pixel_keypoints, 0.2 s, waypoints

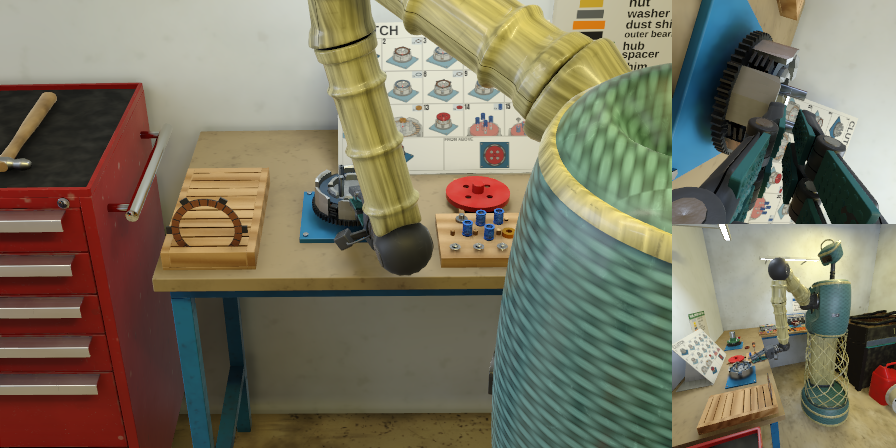R 51 -46 1586, -22 -35 91, -6 -93 -37, 10. Base. Camera 895, -3 -85 -53

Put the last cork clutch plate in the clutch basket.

R543484494525465496523434494 B500500500
